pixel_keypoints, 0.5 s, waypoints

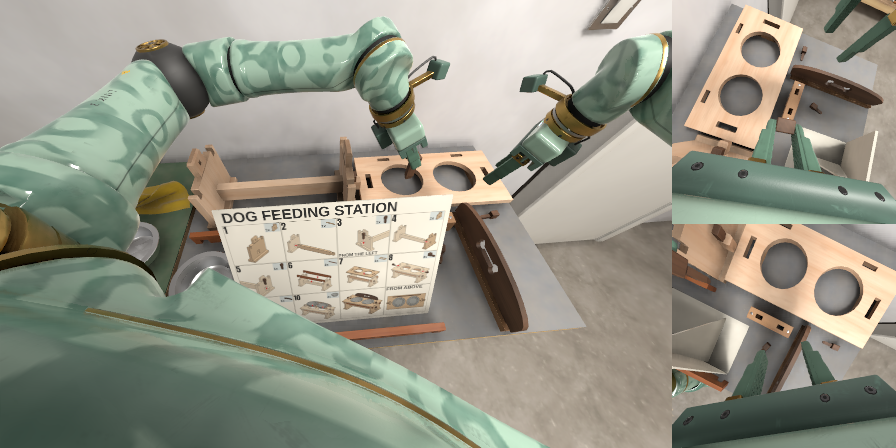R 335 -109 463, -18 36 91, 72 -59 38, 48. L 157 -138 466, 49 38 79, 22 82 -53, 23. Base. Camera 573, 0 -53 -84

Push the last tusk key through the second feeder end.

R724355496653432497668408497 L558334496576405510572395484 B434547603
